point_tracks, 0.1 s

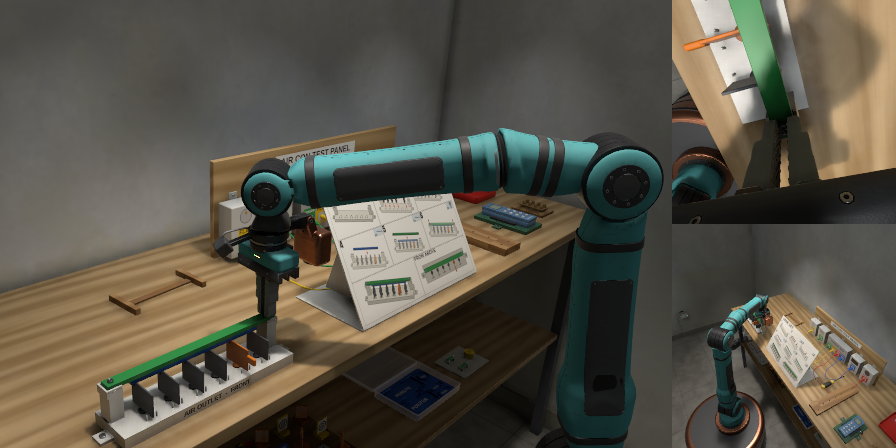R -123 148 1139, -6 93 36, -71 -30 64, 8. Base. Camera 649, 6 -93 -36
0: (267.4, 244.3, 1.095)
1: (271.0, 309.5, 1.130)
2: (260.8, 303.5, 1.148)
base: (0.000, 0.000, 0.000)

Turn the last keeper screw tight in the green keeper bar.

0: (267.1, 244.0, 1.095)
1: (266.8, 308.9, 1.130)
2: (264.6, 303.5, 1.147)
